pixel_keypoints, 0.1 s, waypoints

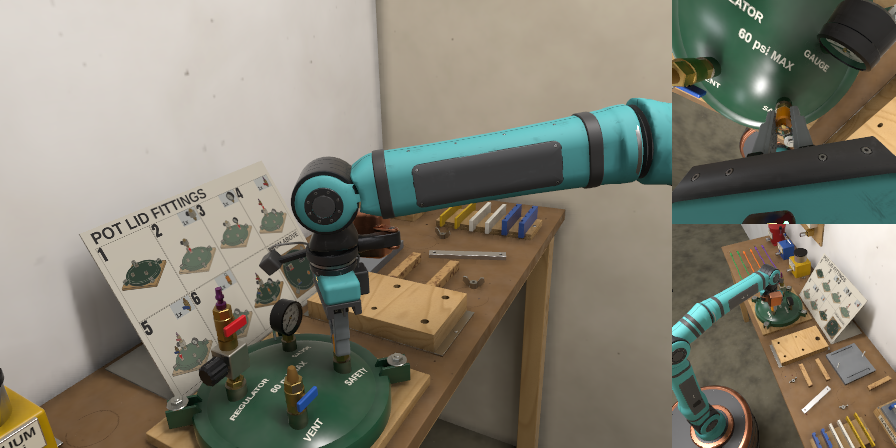R 6 169 767, 8 93 37, -20 -35 91, 19. Camera 1429, -8 -92 -37

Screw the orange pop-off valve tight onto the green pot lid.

R497562500507688493499660506
